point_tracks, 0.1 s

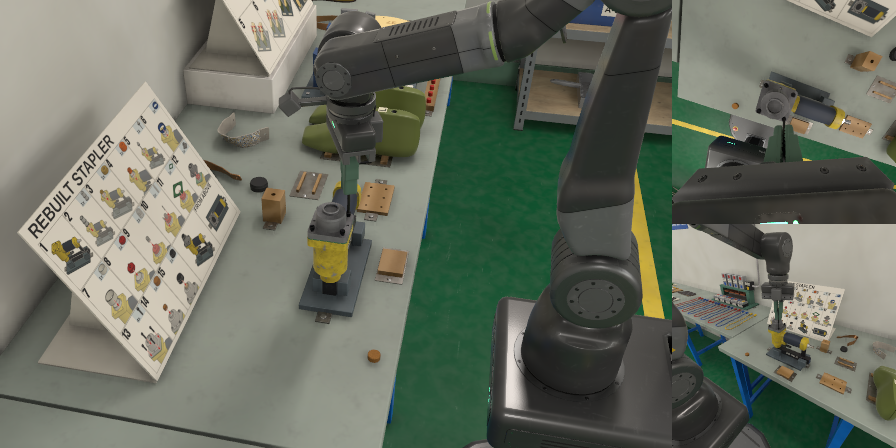R 20 -61 1124, -1 78 62, -22 -61 76, 3. Base. Camera 1673, 1 -78 -62
0: (349.6, 113.5, 1.049)
1: (350.0, 187.2, 1.115)
2: (346.4, 178.5, 1.133)
base: (0.000, 0.000, 0.000)

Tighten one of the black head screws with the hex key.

0: (349.4, 113.5, 1.049)
1: (346.6, 186.6, 1.116)
2: (349.6, 179.1, 1.132)
